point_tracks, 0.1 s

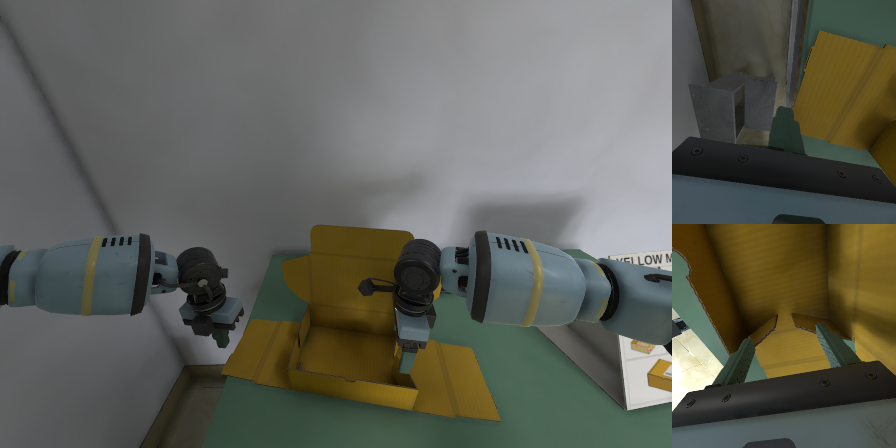R 137 253 469, 0 88 47, 13 -46 88, 81. L -264 273 523, 0 89 45, 99 6 -11, 0. Base. Camera 529, 0 -89 -46
0: (409.4, 302.7, 0.412)
1: (403.9, 368.8, 0.424)
2: (397.9, 323.0, 0.513)
10: (209.1, 302.6, 0.469)
11: (226.1, 340.5, 0.522)
12: (218.1, 339.5, 0.524)
base: (0.000, 0.000, 0.000)

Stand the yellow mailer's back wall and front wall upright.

0: (409.1, 310.7, 0.421)
1: (404.1, 376.4, 0.431)
2: (398.1, 329.2, 0.522)
10: (215.1, 308.1, 0.491)
11: (230.7, 343.8, 0.545)
12: (223.0, 342.8, 0.547)
